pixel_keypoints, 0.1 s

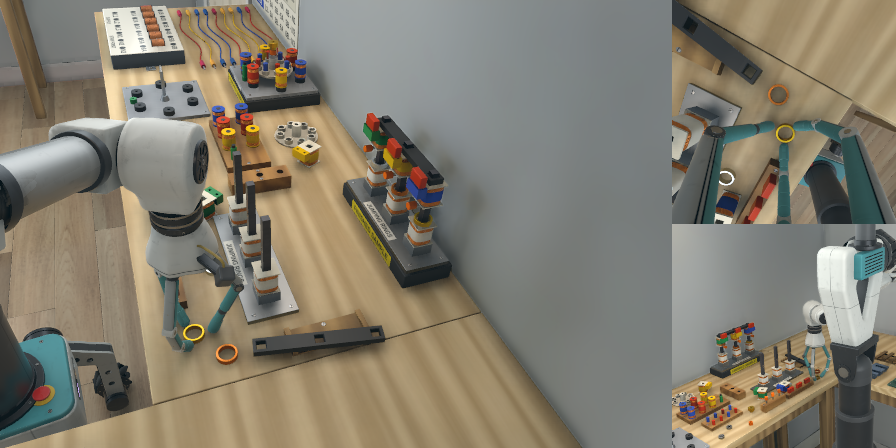R -199 149 753, -7 75 65, -94 16 -29, 34, tips 0 -23 200, 20 12 199, -20 12 199. Base. Camera 630, 8 -76 -65

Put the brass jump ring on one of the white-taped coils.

R350570502375653500342663503t500505500i497498500m504498500 B500500500
